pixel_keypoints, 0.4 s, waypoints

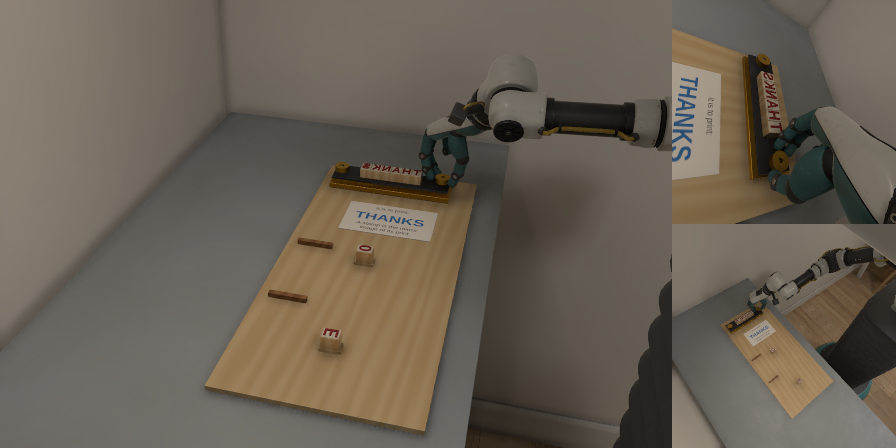R 186 -83 1282, 0 85 53, -67 -39 63, 25, tips 15 27 124, 24 67 125, 6 66 125, -10 42 56, -22 42 51. Base. Camera 654, 1 -85 -53

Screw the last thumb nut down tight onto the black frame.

R611331500616433499593419499t500499501i500500499m500502501r500498508l500498505 B500500500
